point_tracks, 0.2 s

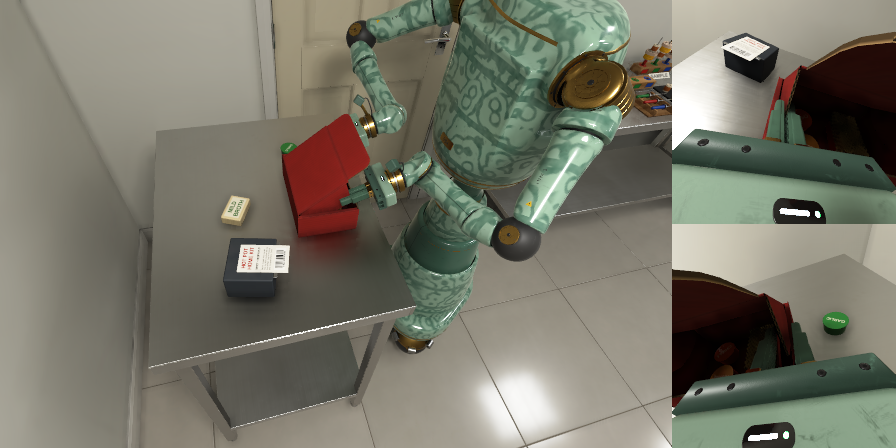R -36 -231 1097, -94 35 4, -24 -73 64, 22. L 21 -63 964, -93 35 2, -28 -79 55, 2. Base. Camera 809, 7 -64 -77
0: (361.6, 128.0, 1.092)
1: (324.1, 147.2, 1.083)
2: (320.9, 138.5, 1.110)
10: (387.6, 181.3, 0.961)
11: (341.9, 194.9, 0.970)
12: (344.5, 201.6, 0.958)
base: (0.000, 0.000, 0.000)

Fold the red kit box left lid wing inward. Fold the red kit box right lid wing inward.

0: (361.5, 128.0, 1.093)
1: (324.3, 147.7, 1.083)
2: (320.7, 138.2, 1.113)
10: (387.5, 181.9, 0.961)
11: (341.9, 195.7, 0.969)
12: (344.2, 201.7, 0.958)
